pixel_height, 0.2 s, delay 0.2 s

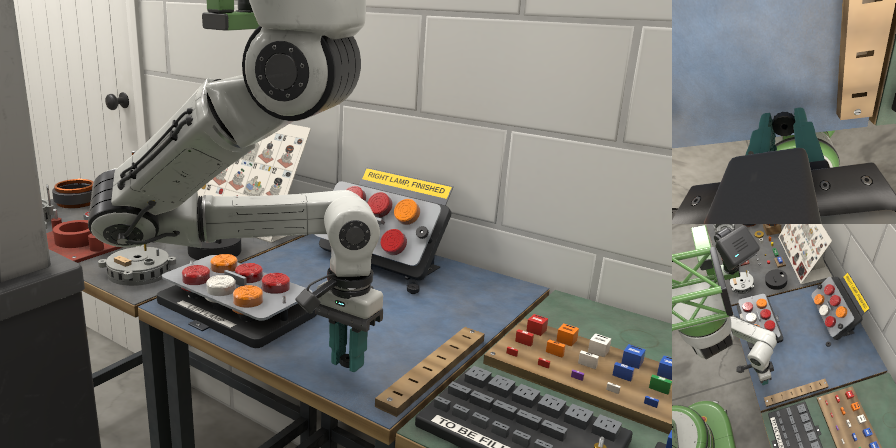R 29 565 918, 0 100 0, 82 0 -58, 24. Base. Camera 613, 1 35 94, 100 -2 0

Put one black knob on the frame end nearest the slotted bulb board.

R322320078500469500476 B500500500
